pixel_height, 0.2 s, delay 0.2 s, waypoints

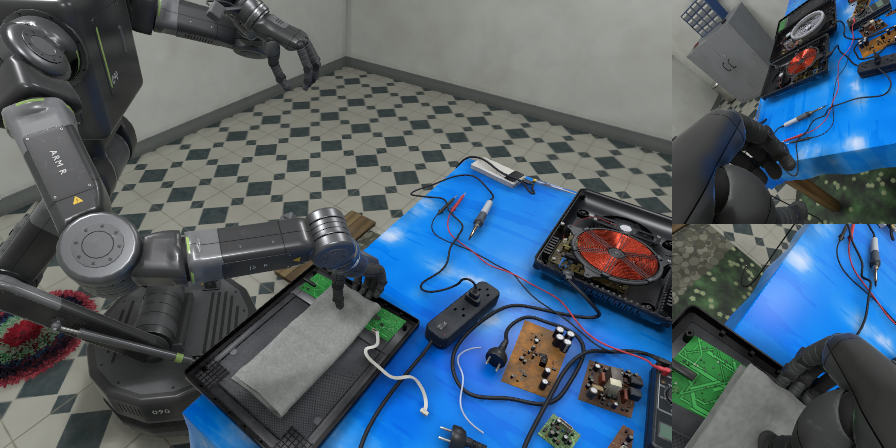R 24 636 563, -8 99 -11, 63 14 77, 38, tips 15 20 124, 21 73 126, 4 73 125, -12 74 122, -28 76 109. L -84 342 888, 17 98 -5, -96 17 24, 28, tips 15 -25 124, 21 -68 125, 4 -68 125, -12 -69 122, -28 -71 109. Camera 667, 0 63 78, 100 0 0

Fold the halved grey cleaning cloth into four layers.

R348296029499500502501t500500500i500501500m500500500r500500499l500500500 L295083325500500500500t500500500i500500500m500499500r500500500l500500501
